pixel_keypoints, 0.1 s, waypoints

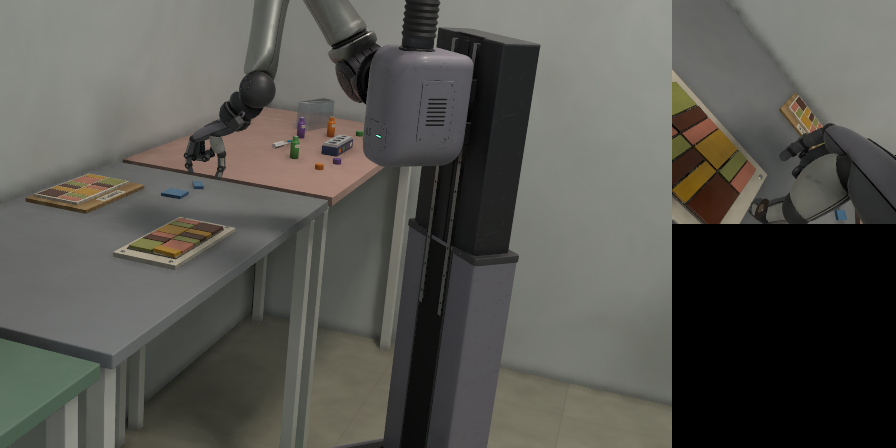R -262 -105 1820, -9 95 30, -94 -18 28, 32, tips 12 9 104, 12 70 106, 5 36 62, -8 34 56. Base. Camera 605, 9 -95 -30

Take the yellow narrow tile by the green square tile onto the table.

R357367477363459478346454476t500508500i500490500m500500500r500500500 B499500500
